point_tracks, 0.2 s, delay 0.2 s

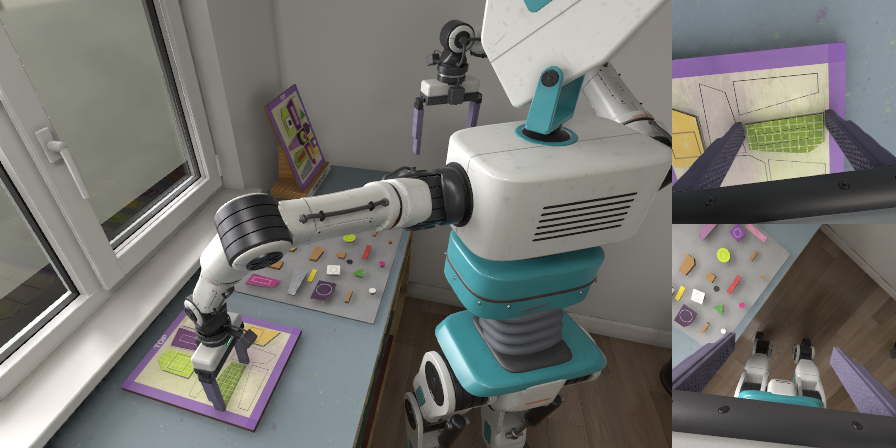R 275 -203 1008, 4 81 59, 98 -15 14, 128. L -237 359 888, 4 81 59, -25 58 -78, 108. Base. Camera 1590, -4 -81 -59
0: (447.3, 98.4, 0.937)
1: (414.0, 147.9, 0.997)
2: (467.6, 141.2, 1.019)
10: (220.3, 347.8, 0.818)
11: (217.7, 406.7, 0.839)
12: (243.6, 356.6, 0.938)
base: (0.000, 0.000, 0.000)

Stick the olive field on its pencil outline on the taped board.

0: (447.2, 98.4, 0.937)
1: (413.9, 147.9, 0.997)
2: (467.5, 141.2, 1.019)
10: (217.6, 345.0, 0.813)
11: (215.2, 404.2, 0.835)
12: (241.4, 354.0, 0.934)
